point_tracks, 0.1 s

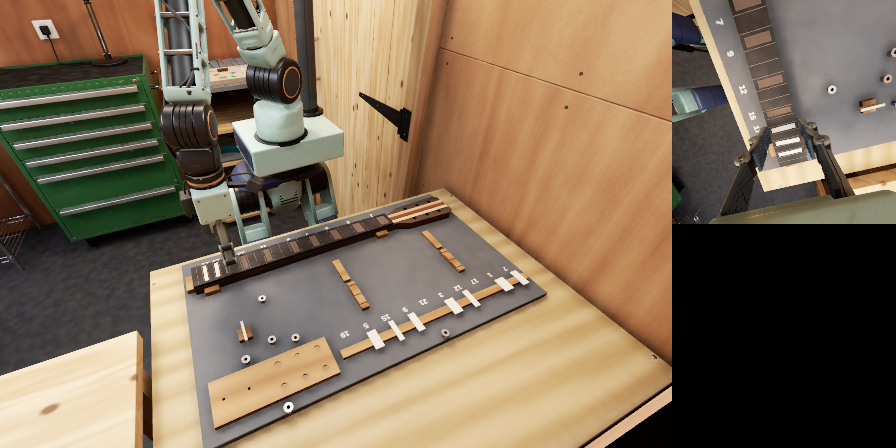R -225 64 689, 0 77 64, 41 58 -70, 50. Base. Camera 561, -1 -77 -64
0: (214.2, 207.6, 0.613)
1: (224.8, 243.1, 0.714)
2: (230.9, 264.7, 0.665)
base: (0.000, 0.000, 0.000)

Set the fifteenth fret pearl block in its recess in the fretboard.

0: (226.6, 206.8, 0.594)
1: (235.7, 243.5, 0.695)
2: (242.8, 265.6, 0.646)
